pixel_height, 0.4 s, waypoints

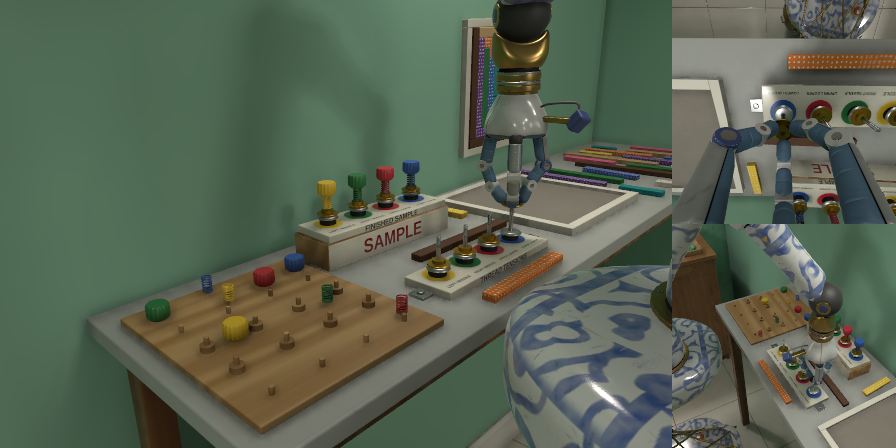R 252 233 800, 1 100 0, -97 1 -24, 16, tips 0 -15 146, 14 8 146, -15 8 147. Base. Camera 314, -1 32 95, 100 4 0

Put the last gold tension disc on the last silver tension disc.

R511195079500500500485t500505497i491495495m508496496 B500500500
